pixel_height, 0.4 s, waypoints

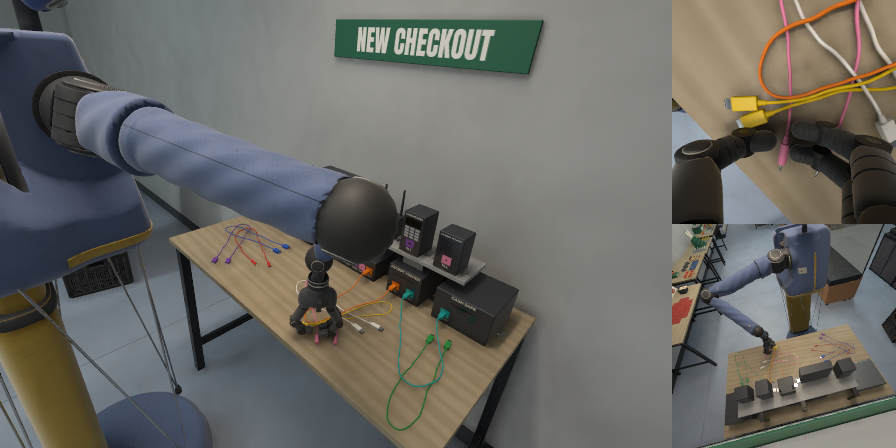R -12 777 813, 1 100 1, 99 -1 12, 15, tips 0 -20 157, 15 18 159, -15 17 159. Base. Camera 787, 3 45 89, 100 -6 0

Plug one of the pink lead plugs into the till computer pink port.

R315334001500501500501t500499502i500501501m500501501 B500500500
